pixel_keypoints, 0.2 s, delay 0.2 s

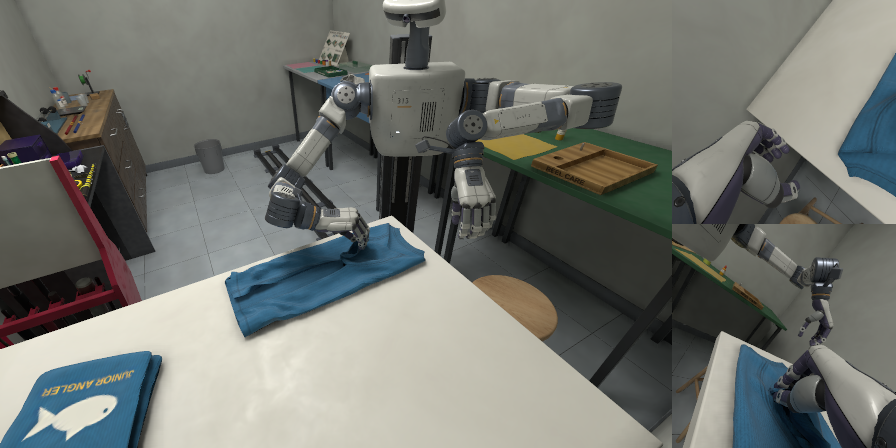R 65 40 844, 54 67 51, 84 -46 -28, 0, tips 14 38 126, 20 51 126, 4 50 126, -13 47 122, -28 49 110. L 293 5 758, 5 81 58, -4 -58 81, 42, tips 15 -18 124, 21 -75 126, 4 -76 125, -12 -76 122, -27 -78 109. Base. Camera 1362, -5 -81 -58

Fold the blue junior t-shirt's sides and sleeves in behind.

R499465521520518509527514505t503524491i499489495m500494497r500500500l500500500 L632435500617490504628515496t500500500i500501500m500500500r500500500l500500500 B500500500
